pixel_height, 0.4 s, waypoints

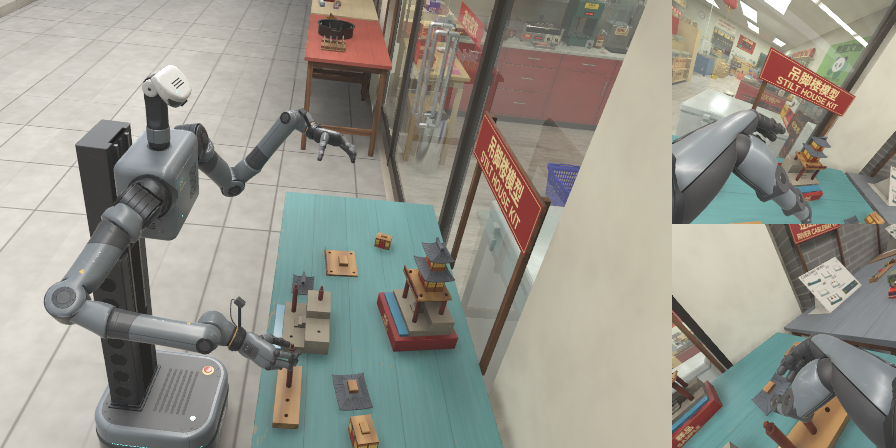R 1 1104 1042, 73 46 50, 57 0 -82, 29, tips 17 24 123, 26 69 124, 6 70 124, -13 40 66. L 99 854 1723, 21 41 -89, -98 13 -17, 96, tips 17 13 122, 29 -106 123, 6 -107 125, -18 -107 121. Base. Camera 1273, 6 55 83, 99 -11 0

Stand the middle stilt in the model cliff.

R288366102500500500501t500500500i500500500m500500500r500500500 L336155419 B500500500
